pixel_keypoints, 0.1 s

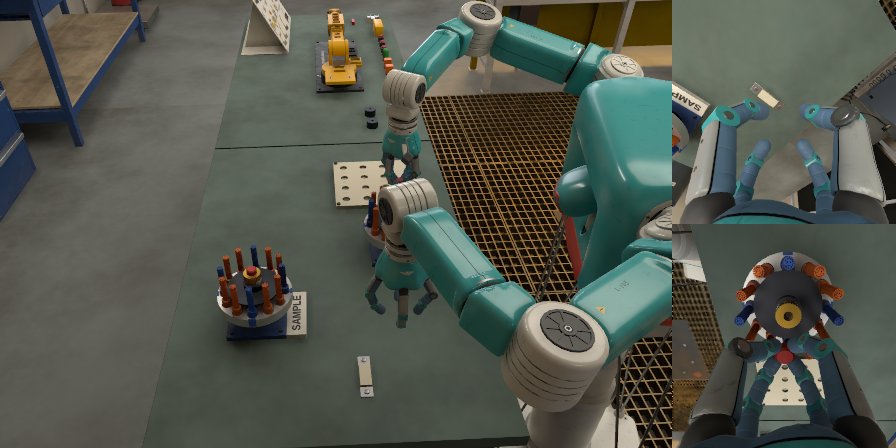R 141 -98 1260, 3 79 62, -73 -41 55, 14, tips 0 -13 122, 14 0 123, 0 14 122, -13 0 123. L 106 141 955, 2 79 62, 100 1 -3, 45, tips 0 29 123, 29 0 123, 0 -29 123, -29 0 123. Base. Camera 890, -2 -78 -62

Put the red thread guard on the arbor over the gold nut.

R563380497564454500557449494t500516491i475500485m500477486r525500484 L566543500583624500541623500t500500500i500500500m500500500r500500500 B500500500
